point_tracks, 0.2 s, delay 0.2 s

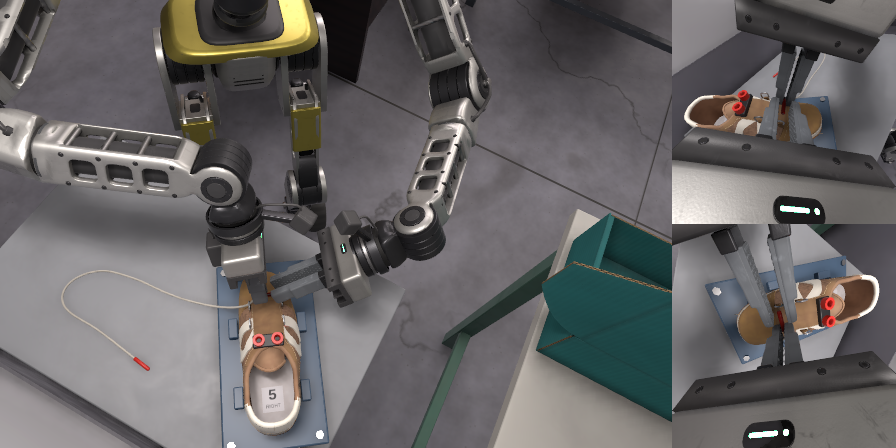R -108 96 719, 10 74 66, 15 65 -75, 5. L -78 90 719, -91 38 15, -15 -65 75, 16. Base. Camera 1647, 9 -41 -91
0: (238.8, 228.3, 0.640)
1: (257.7, 284.4, 0.728)
2: (258.4, 297.4, 0.710)
10: (358.0, 255.0, 0.702)
11: (278.9, 277.4, 0.733)
12: (280.6, 296.1, 0.706)
base: (0.000, 0.000, 0.000)

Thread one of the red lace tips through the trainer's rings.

0: (250.6, 227.8, 0.642)
1: (258.4, 286.4, 0.728)
2: (259.0, 297.0, 0.713)
10: (390.9, 268.1, 0.724)
11: (308.4, 281.6, 0.743)
12: (311.3, 300.2, 0.716)
